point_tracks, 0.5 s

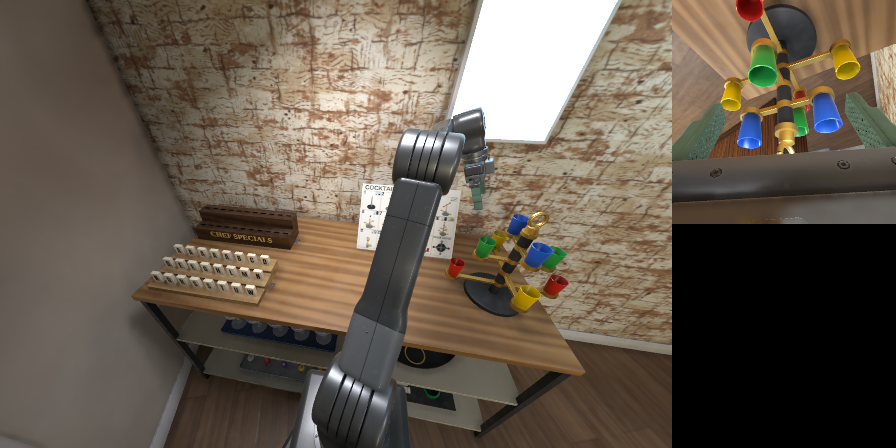R 453 -83 705, 35 87 35, 53 -49 69, 110. Base. Head 9 36. Camera 1487, 0 -81 -58
0: (473.9, 159.7, 0.663)
1: (477.0, 205.7, 0.660)
2: (480.6, 188.6, 0.750)
base: (0.000, 0.000, 0.000)
head: (0.149, 0.620)

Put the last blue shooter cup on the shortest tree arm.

0: (470.9, 158.5, 0.663)
1: (473.4, 204.5, 0.660)
2: (477.7, 187.8, 0.750)
